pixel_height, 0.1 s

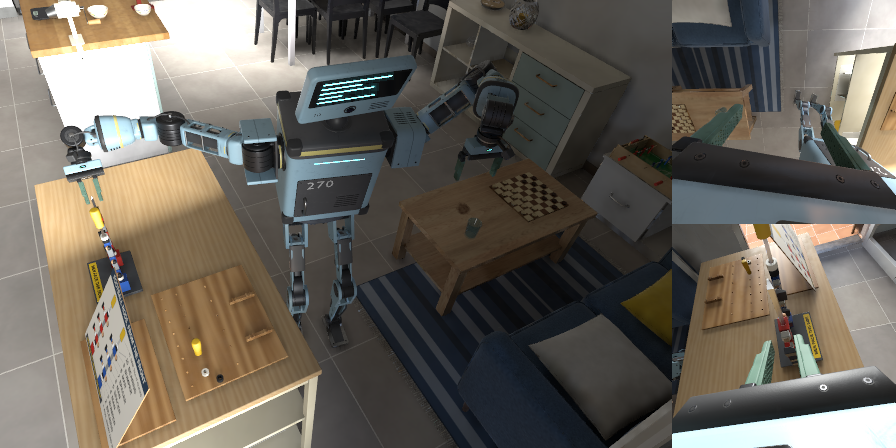R -715 1121 1170, 34 69 -64, -88 -1 -48, 29. L 490 890 1130, 0 100 0, -97 0 -25, 110. Base. Camera 1403, 5 71 70, 100 -8 0

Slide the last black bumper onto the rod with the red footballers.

R094189315501498500503 L474173513 B500500500
